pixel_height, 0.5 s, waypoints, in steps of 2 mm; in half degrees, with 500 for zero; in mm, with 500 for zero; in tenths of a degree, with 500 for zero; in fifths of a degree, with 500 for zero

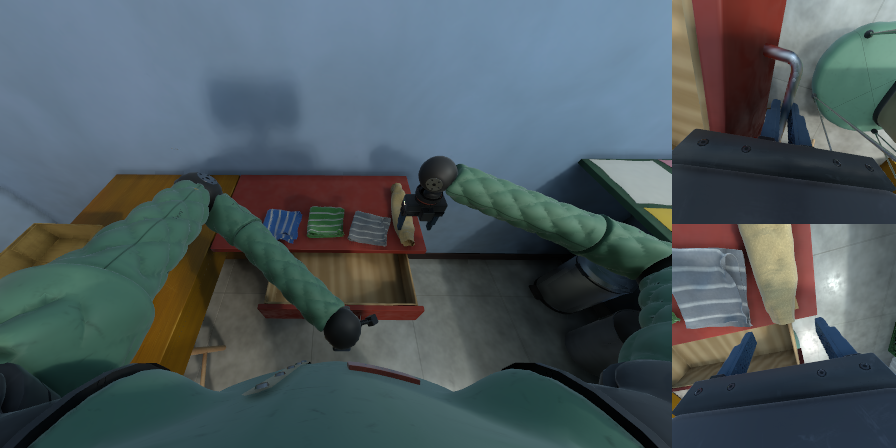R 249 569 436, 0 100 0, 100 0 -1, 83. L 14 763 179, 0 97 24, 0 24 -97, 12. Base. Head 0 52. Camera 1434, 0 79 61, 100 0 0

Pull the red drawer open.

R413225433 L340333336495501500488 B500500500 E501500
